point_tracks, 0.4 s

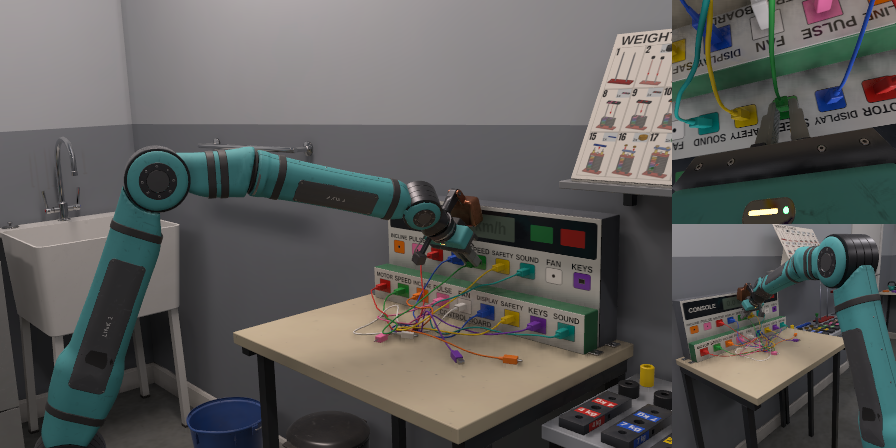R 314 83 1648, 60 55 58, -63 -11 77, 15. Camera 531, -4 -98 -18
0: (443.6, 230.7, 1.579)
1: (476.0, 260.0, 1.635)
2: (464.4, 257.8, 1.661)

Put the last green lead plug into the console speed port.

0: (448.7, 231.6, 1.589)
1: (478.8, 259.1, 1.651)
2: (472.1, 257.9, 1.666)
